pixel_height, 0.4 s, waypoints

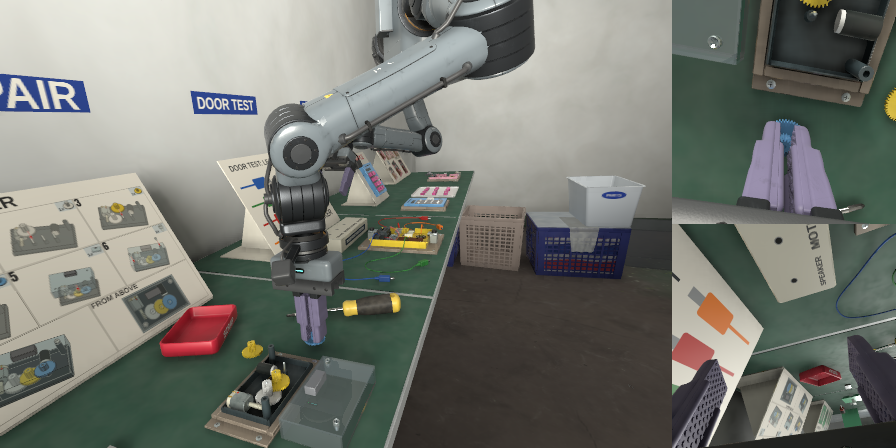R -35 160 993, -33 79 -52, 85 0 -53, 94. L -55 290 482, 1 100 0, -92 0 39, 9. Base. Camera 320, -2 25 97, 100 7 0

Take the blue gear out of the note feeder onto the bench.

L313337016499500500511 B500500500
